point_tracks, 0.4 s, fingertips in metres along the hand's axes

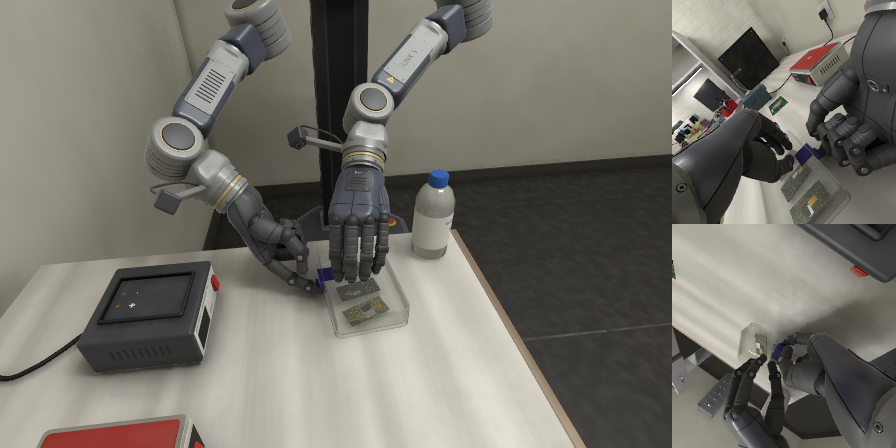R -20 30 528, 99 10 -6, -6 89 45, 0, tips 33 78 94, 29 112 121, 5 40 64, -10 38 59, -22 38 55. L 12 62 517, -3 96 27, 13 -26 96, 6, tips 16 -38 123, 21 -60 125, 4 -60 125, -12 -60 122, -28 -62 109. Camera 410, -3 -81 -59
0: (237.3, 235.6, 0.535)
1: (321.4, 238.1, 0.523)
2: (320.7, 250.4, 0.532)
3 thumb: (0.033, 0.078, 0.094)
4 index: (0.029, 0.112, 0.121)
5 middle: (0.005, 0.040, 0.064)
6 ring: (-0.010, 0.038, 0.059)
7 little: (-0.022, 0.038, 0.055)
10: (346.7, 181.1, 0.485)
11: (344.5, 264.3, 0.530)
12: (342.4, 271.5, 0.505)
13 thumb: (0.016, -0.038, 0.123)
14 index: (0.021, -0.060, 0.125)
15 middle: (0.004, -0.060, 0.125)
16 ring: (-0.012, -0.060, 0.122)
17 little: (-0.028, -0.062, 0.109)

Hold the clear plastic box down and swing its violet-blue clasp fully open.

0: (238.0, 231.4, 0.529)
1: (323.1, 233.4, 0.517)
2: (322.5, 245.9, 0.526)
4 index: (0.029, 0.109, 0.122)
6 ring: (-0.010, 0.038, 0.058)
7 little: (-0.022, 0.037, 0.055)
10: (346.9, 192.6, 0.498)
11: (346.9, 267.2, 0.562)
12: (341.9, 285.8, 0.502)
13 thumb: (0.012, -0.001, 0.126)
14 index: (0.021, -0.059, 0.126)
15 middle: (0.004, -0.060, 0.126)
